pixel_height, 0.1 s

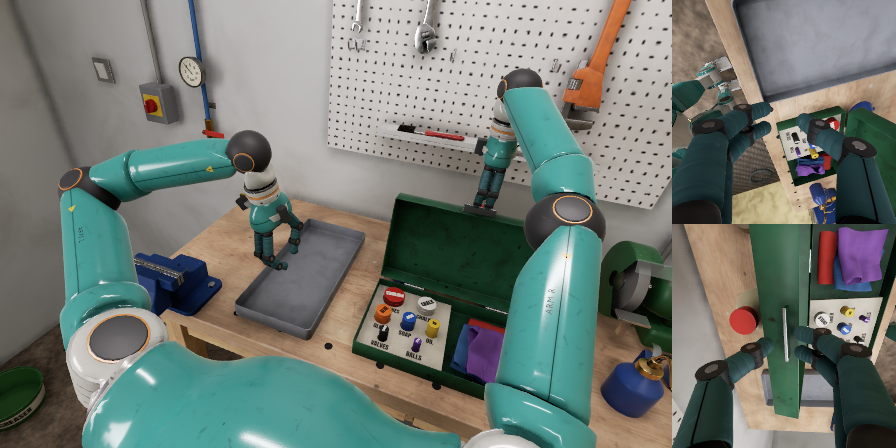R 346 366 684, 2 100 6, -36 6 -93, 21, tips 0 -20 145, 12 18 146, -12 19 146. L -79 455 569, 22 97 9, 56 -20 80, 26, tips 0 22 145, 12 -21 147, -12 -21 146. Base. Camera 665, 3 55 83, 100 -5 0

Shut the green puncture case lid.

R482197296500500500501t500500500i500500500m500501500 L281253209500501501500t500500500i500499500m500499500 B500500500
